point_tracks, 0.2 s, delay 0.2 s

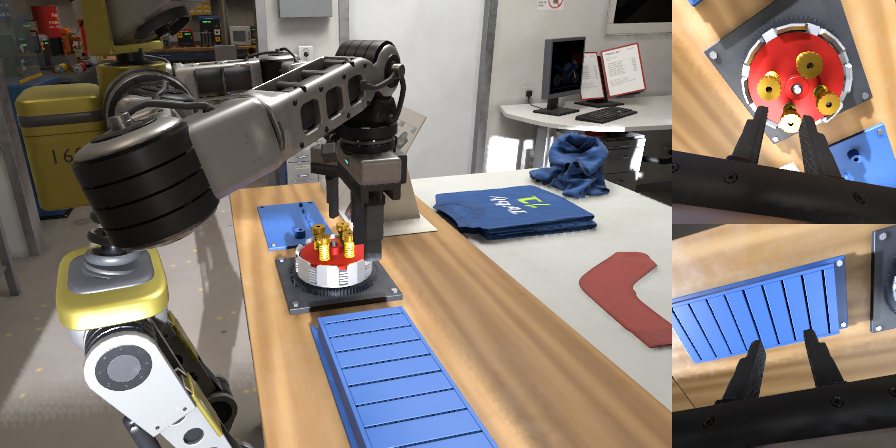R 39 23 653, 2 93 38, -23 -36 90, 40. L 16 -20 946, 1 93 38, -87 -18 46, 34. Base. Camera 468, -2 -93 -37
0: (365.9, 147.4, 0.607)
1: (372.9, 251.4, 0.626)
2: (359.3, 232.2, 0.680)
10: (343.0, 146.9, 0.900)
11: (330.8, 209.4, 0.958)
12: (356.7, 214.3, 0.933)
base: (0.000, 0.000, 0.000)

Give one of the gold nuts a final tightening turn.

0: (366.2, 147.6, 0.607)
1: (373.2, 251.6, 0.626)
2: (359.6, 232.3, 0.680)
10: (347.2, 161.0, 0.882)
11: (333.9, 224.5, 0.937)
12: (361.9, 228.6, 0.917)
